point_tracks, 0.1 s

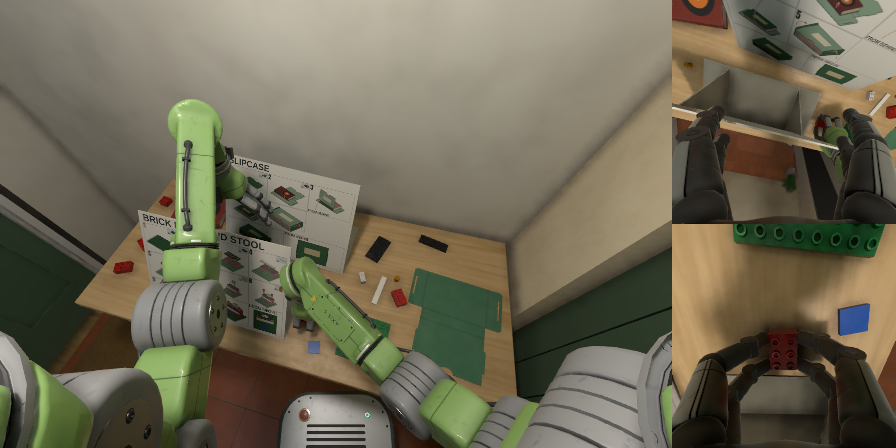R -77 261 841, 0 57 82, -21 80 -56, 27, tips 18 -22 146, 18 21 146, -18 21 146, -18 -22 146. L -234 -21 694, 0 57 82, 100 0 -1, 126, tips 18 74 147, 18 -74 147, -18 -74 147, -18 74 147. Base. Head 0 55. Camera 859, 0 -57 -82
0: (305.0, 298.5, 0.743)
1: (310.5, 305.6, 0.854)
2: (306.2, 321.5, 0.828)
3: (0.018, -0.022, 0.146)
4: (0.018, 0.021, 0.146)
5: (-0.018, 0.021, 0.146)
6: (-0.018, -0.022, 0.146)
10: (220.5, 178.9, 0.596)
11: (267.4, 214.2, 0.694)
12: (206.2, 213.9, 0.694)
13: (0.018, 0.074, 0.147)
14: (0.018, -0.074, 0.147)
15: (-0.018, -0.074, 0.147)
16: (-0.018, 0.074, 0.147)
base: (0.000, 0.000, 0.000)
head: (0.000, 0.961)

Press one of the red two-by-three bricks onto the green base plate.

0: (305.0, 297.7, 0.739)
1: (309.7, 307.7, 0.846)
2: (307.0, 317.9, 0.829)
3: (0.018, 0.004, 0.134)
4: (0.018, -0.016, 0.127)
5: (-0.018, -0.016, 0.127)
6: (-0.018, 0.014, 0.128)
head: (0.002, 0.960)
